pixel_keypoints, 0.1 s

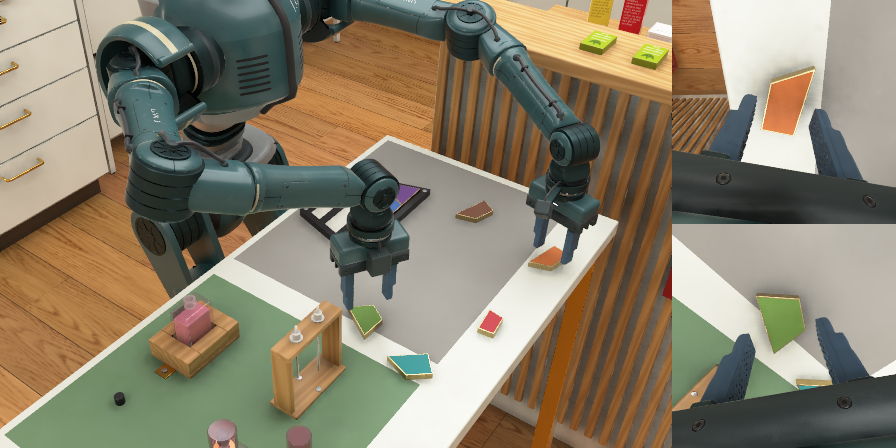R 50 111 1253, 0 79 61, 93 -22 29, 55. L 375 42 1383, 0 79 61, -63 -47 61, 48. Base. Camera 911, 0 -79 -61

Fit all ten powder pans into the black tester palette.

R533515500 L725458505698527505729556505 B500500500
